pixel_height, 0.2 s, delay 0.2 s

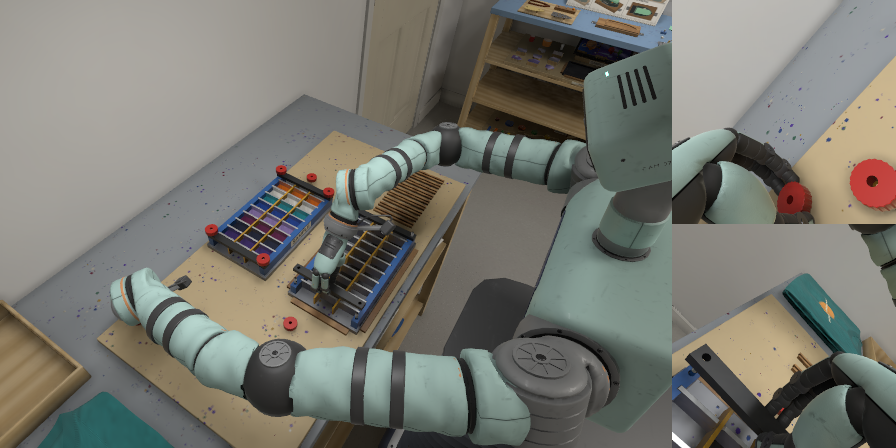R 19 690 474, 0 100 0, -56 1 -83, 12, tips 13 25 104, 20 50 105, 6 50 105. L -356 756 429, 0 100 0, 84 0 -54, 22, tips 13 -22 104, 20 -57 105, 6 -58 105. Base. Camera 784, 4 73 68, 100 -5 0

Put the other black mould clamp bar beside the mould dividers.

R325289087500496500488t500507498i500498499m500497499 L137316029500500500485t500494499i500502500m500502499 B500500500
